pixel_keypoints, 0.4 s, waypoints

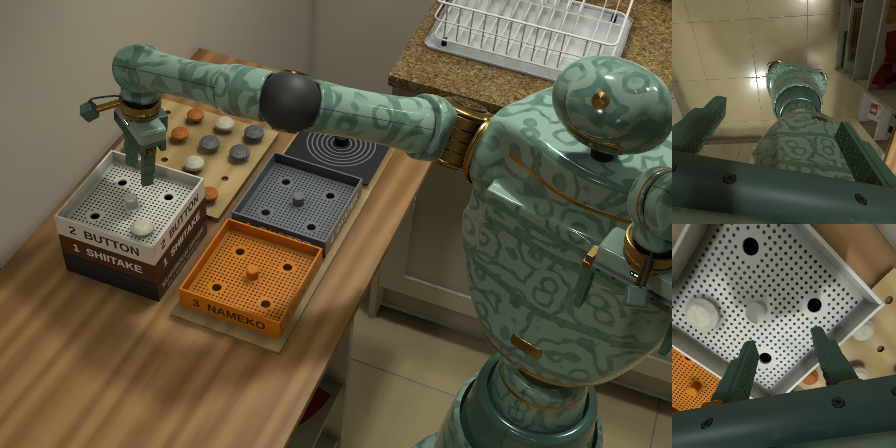R -346 -98 1706, -14 74 66, -54 -62 58, 54. L 368 123 1243, -5 70 71, -78 -47 41, 110. Base. Camera 1327, 5 -71 -71

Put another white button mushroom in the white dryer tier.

R315280552312379546299343547 L810547500 B500500500
